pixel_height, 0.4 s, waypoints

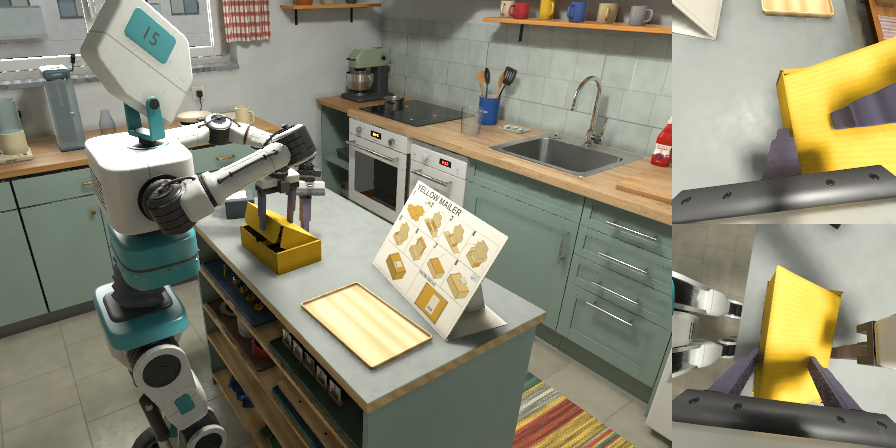R -191 679 1454, -9 99 7, 81 3 59, 89. L -108 747 1534, -3 93 -36, -81 -23 -54, 0. Base. Camera 808, 0 43 90, 100 0 0

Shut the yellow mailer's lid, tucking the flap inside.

R277224120502500497499 L304230061500500500500 B500500500
